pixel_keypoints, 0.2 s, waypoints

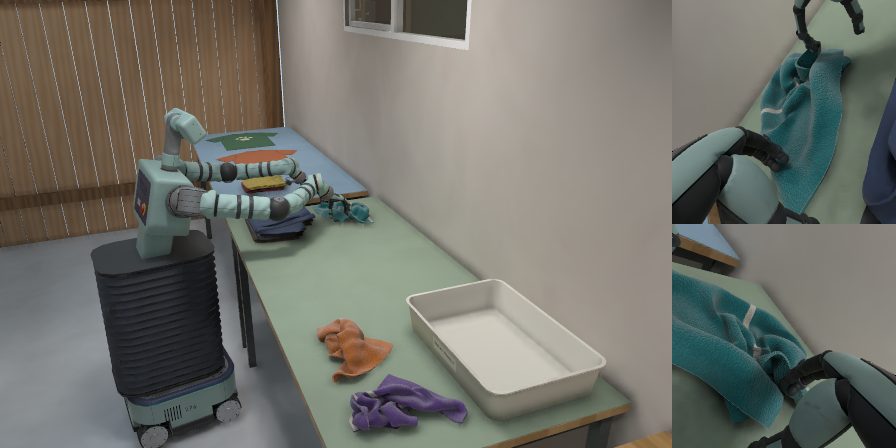R 12 -45 2427, 11 89 43, 85 -32 43, 59, tips 13 3 105, 18 75 105, 4 75 105. L -106 -102 2606, 7 92 38, -100 5 7, 59, tips 12 -4 104, 18 -75 105, 3 -75 105. Base. Camera 939, -3 -92 -38

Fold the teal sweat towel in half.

R499447500493489499510480501t500500500i500500499m500500500 L474431501469468500484466501t500500500i500500500m500500500 B500500500
